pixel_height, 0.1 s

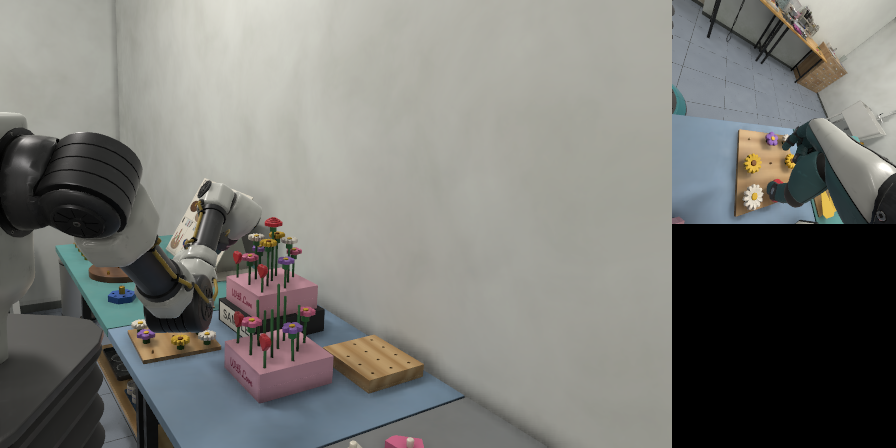R -302 444 1190, -4 99 12, -100 -5 3, 33, tips 15 14 124, 15 80 126, 6 44 75, -10 41 66, -21 39 60. Base. Camera 587, 1 22 98, 100 -5 0

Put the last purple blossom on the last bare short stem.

R168298124509486498501t500500500i500501500m499500500r500500499l500500500
